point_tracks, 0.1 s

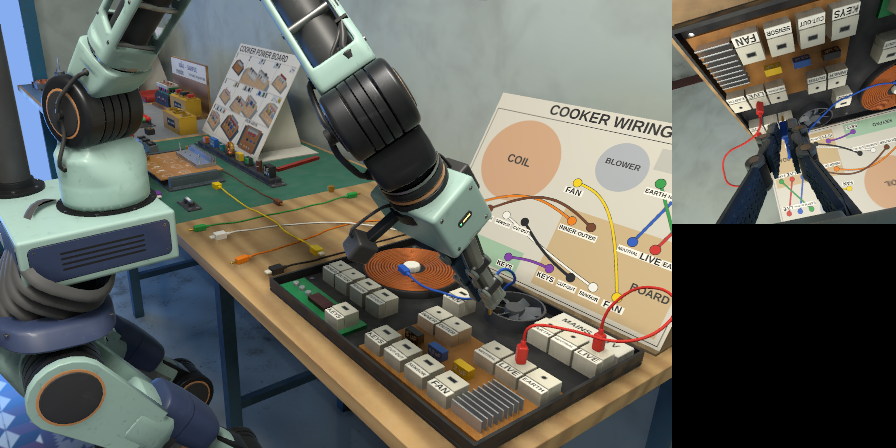R 168 73 691, 50 61 62, -57 -31 76, 11. Base. Camera 1257, 0 -93 -38
0: (441.3, 223.0, 0.617)
1: (492.2, 292.3, 0.680)
2: (472.0, 281.7, 0.703)
base: (0.000, 0.000, 0.000)

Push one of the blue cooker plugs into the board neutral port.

0: (443.6, 251.3, 0.632)
1: (493.5, 311.1, 0.699)
2: (480.6, 303.8, 0.714)
